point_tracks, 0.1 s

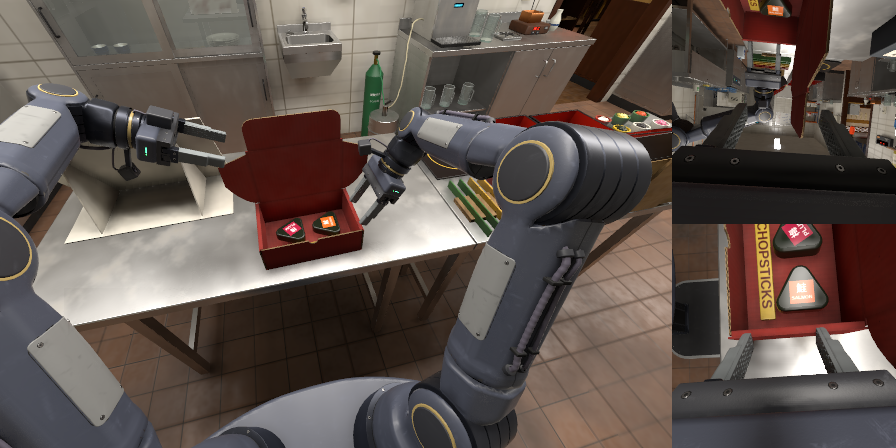R 59 -37 658, -50 67 55, -26 -72 65, 70. L -227 -147 519, 88 10 46, -25 -72 65, 80. Base. Camera 548, 0 -67 -74
0: (388.6, 169.6, 0.592)
1: (365.0, 220.9, 0.629)
2: (353.4, 195.8, 0.687)
10: (142.5, 130.9, 0.465)
11: (218.4, 134.1, 0.552)
12: (216.8, 161.7, 0.487)
base: (0.000, 0.000, 0.000)

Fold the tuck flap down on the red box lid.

0: (387.7, 171.5, 0.595)
1: (364.7, 222.6, 0.632)
2: (353.2, 197.6, 0.690)
10: (146.7, 123.0, 0.468)
11: (221.2, 132.1, 0.543)
12: (220.5, 148.0, 0.504)
